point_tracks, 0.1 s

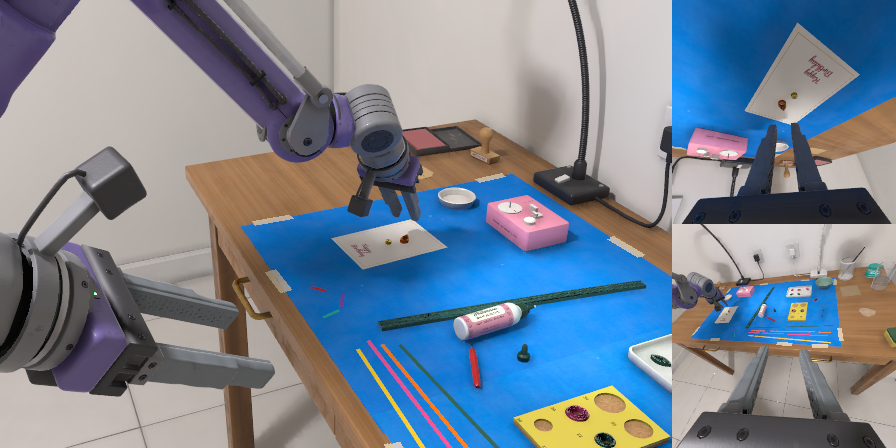R -67 79 518, 60 24 76, 51 62 -60, 44. L 106 -20 1184, 26 47 85, -90 -21 39, 20. Camera 1339, 0 -88 -47
0: (81.5, 314.3, 0.426)
1: (214.4, 308.4, 0.537)
2: (255.5, 377.1, 0.499)
10: (388.6, 168.5, 1.083)
11: (392.6, 207.2, 1.192)
12: (416.7, 212.3, 1.177)

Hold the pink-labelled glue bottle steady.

0: (148.3, 299.6, 0.472)
1: (257.7, 303.0, 0.582)
2: (297.4, 362.6, 0.543)
10: (389.2, 151.3, 1.071)
11: (393.3, 191.8, 1.180)
12: (417.6, 196.9, 1.164)
